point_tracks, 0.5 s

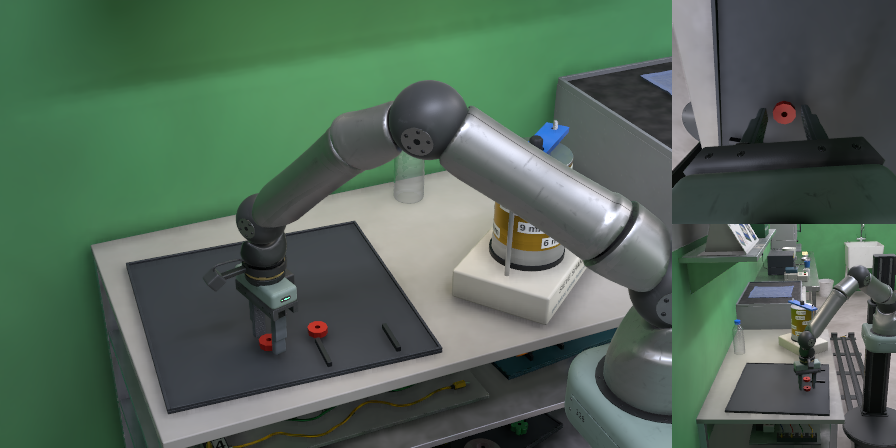R -109 183 1650, 2 86 51, -59 -40 70, 48. Camera 1761, -2 -86 -51
0: (264.1, 274.5, 1.588)
1: (279.6, 346.4, 1.626)
2: (256.6, 326.2, 1.673)

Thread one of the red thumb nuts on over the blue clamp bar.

0: (264.1, 274.9, 1.588)
1: (276.1, 343.8, 1.633)
2: (259.8, 329.5, 1.667)
